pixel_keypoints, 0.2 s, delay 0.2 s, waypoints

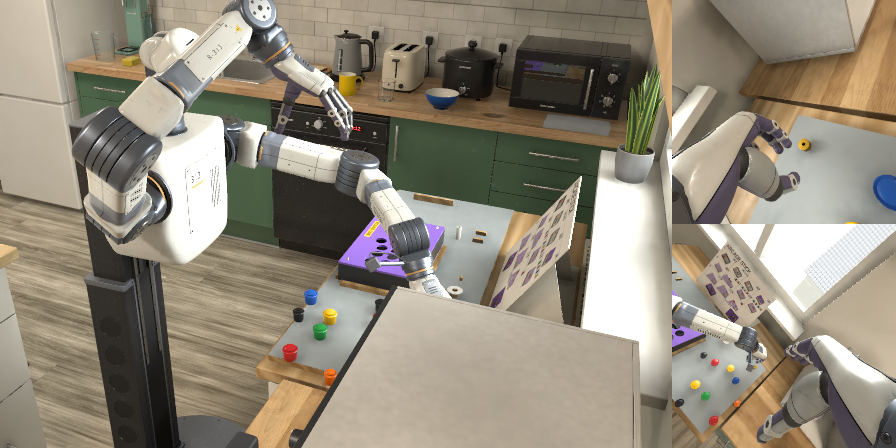R -43 -170 1174, -3 89 45, 100 5 -3, 96, tips 15 -12 123, 21 106 124, 4 106 125, -13 107 122, -28 104 102. L 185 246 1346, -2 89 45, -51 -40 76, 34, tips 15 -23 124, 24 -71 125, 6 -71 125, -10 -40 66, -21 -39 60. Camera 897, 2 -89 -45

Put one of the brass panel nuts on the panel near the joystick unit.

R476257500443355500507359500 L595631482583695481596715483t500500500i500501500m500500500r500500499l501500500
